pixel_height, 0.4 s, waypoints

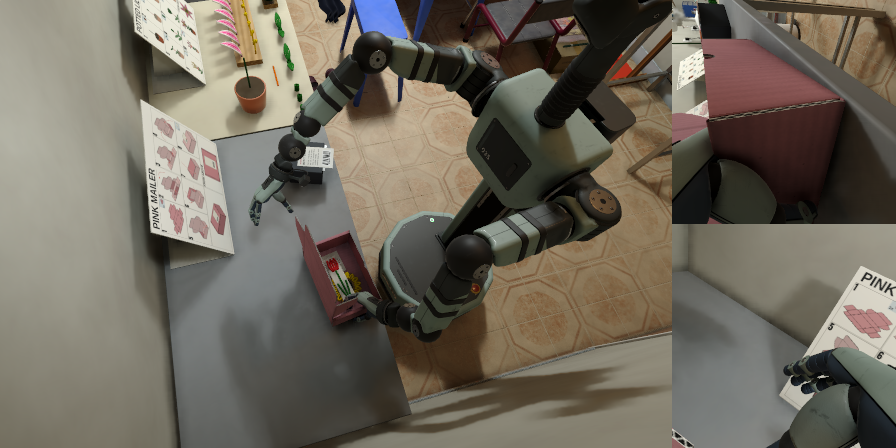R -133 990 465, 17 88 -44, -93 -1 -38, 81, tips 13 -10 103, 18 89 104, 3 89 105, -11 90 102. L 96 1138 230, -56 77 -29, 43 -3 -90, 27, tips 13 -20 104, 18 -59 105, 4 -59 105, -11 -60 102. Base. Camera 1161, 4 91 41, 100 -4 0

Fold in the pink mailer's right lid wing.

R271217169500499500500t500500501i500499500m500500500r500500500 L352313014499500502499t500499500i500502500m500502500r500502500 B500500500
